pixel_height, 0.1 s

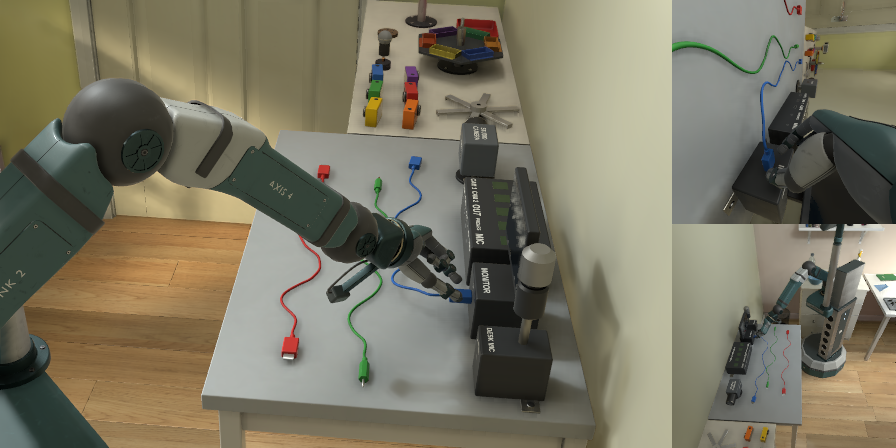R 189 734 1013, 74 67 -7, 13 -3 99, 15, tips 15 26 124, 16 67 126, 7 44 64. Base. Camera 796, 2 53 85, 100 -3 0

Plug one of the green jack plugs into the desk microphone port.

R437271086507504506503t500498500i499503499m499499507
